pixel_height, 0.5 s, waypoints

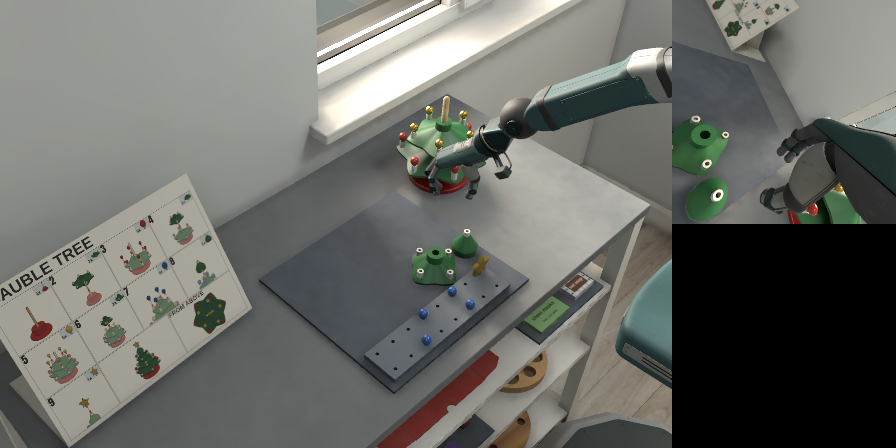R 237 1060 1228, 6 99 8, -94 3 35, 50, tips 15 14 124, 24 79 126, 6 79 126. Camera 1195, 0 68 73, 100 0 0

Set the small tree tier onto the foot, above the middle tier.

R436238096491493507499t499500500i500500500m500501500
